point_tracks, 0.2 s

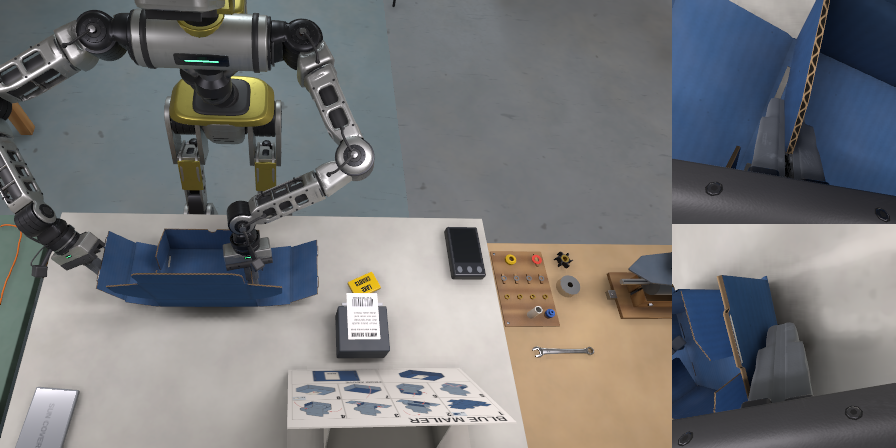R -538 126 1140, 52 66 55, -84 28 46, 0. L -211 146 1213, 2 77 64, -97 16 -17, 2. Base. Camera 1176, 9 -47 -88
0: (68.5, 243.8, 1.074)
1: (112.6, 274.6, 1.135)
2: (107.3, 276.5, 1.145)
10: (245.6, 245.5, 1.136)
11: (247.8, 281.2, 1.211)
12: (256.5, 279.6, 1.215)
base: (0.000, 0.000, 0.000)

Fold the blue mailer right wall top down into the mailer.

0: (77.5, 241.5, 1.066)
1: (123.3, 272.0, 1.124)
2: (114.0, 275.4, 1.140)
10: (245.8, 246.2, 1.140)
11: (248.0, 281.6, 1.215)
12: (255.9, 280.2, 1.219)
